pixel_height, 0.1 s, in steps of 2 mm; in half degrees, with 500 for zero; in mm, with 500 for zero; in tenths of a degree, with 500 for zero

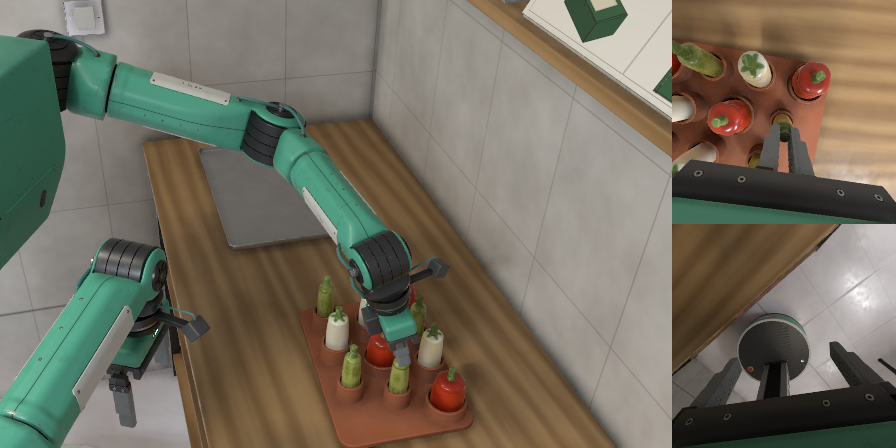R -229 814 752, 0 100 0, -19 0 -98, 110. L 149 885 903, 25 97 6, 24 0 -97, 11. Base. Camera 1854, 3 57 82, 100 -5 0

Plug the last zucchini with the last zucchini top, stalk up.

R145385520 L400354484500500500511 B500500500
